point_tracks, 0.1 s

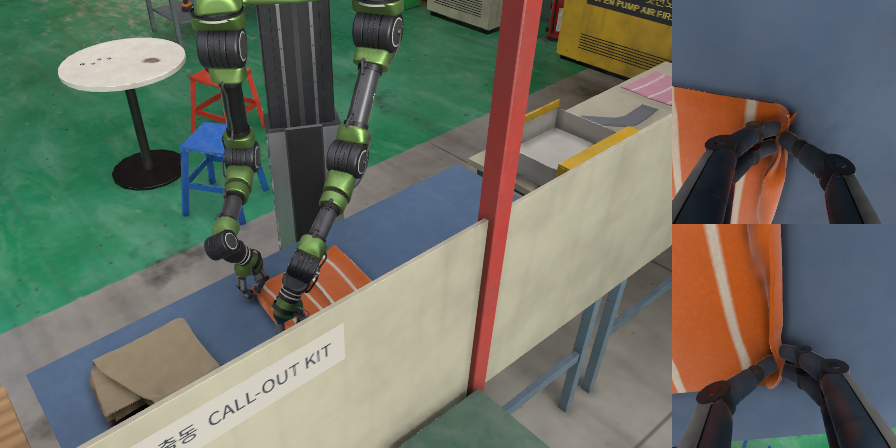R -255 212 1988, 5 80 60, -82 37 -43, 0, tips 0 -15 144, 12 2 146, -12 2 145. L -123 320 1835, 8 78 62, -75 46 -47, 0, tips 0 2 144, 12 -11 145, -12 -13 145. Base. Camera 1367, -4 -80 -60
0: (247.4, 261.9, 1.915)
1: (255.4, 290.0, 1.992)
2: (249.7, 292.7, 1.983)
3: (0.000, -0.015, 0.144)
4: (0.012, 0.002, 0.146)
5: (-0.012, 0.002, 0.145)
10: (286.5, 305.6, 1.760)
11: (289.2, 336.8, 1.830)
12: (294.7, 333.0, 1.839)
13: (0.000, 0.002, 0.144)
14: (0.012, -0.011, 0.145)
15: (-0.012, -0.013, 0.145)
base: (0.000, 0.000, 0.000)

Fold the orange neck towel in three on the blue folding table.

0: (250.0, 257.0, 1.913)
1: (257.0, 285.8, 1.988)
2: (251.3, 288.4, 1.979)
3: (0.000, 0.018, 0.125)
4: (0.012, -0.024, 0.130)
5: (-0.012, -0.021, 0.132)
10: (289.8, 300.9, 1.758)
11: (291.5, 332.6, 1.827)
12: (297.1, 328.9, 1.837)
13: (0.000, -0.026, 0.124)
14: (0.012, 0.014, 0.133)
15: (-0.012, 0.010, 0.134)
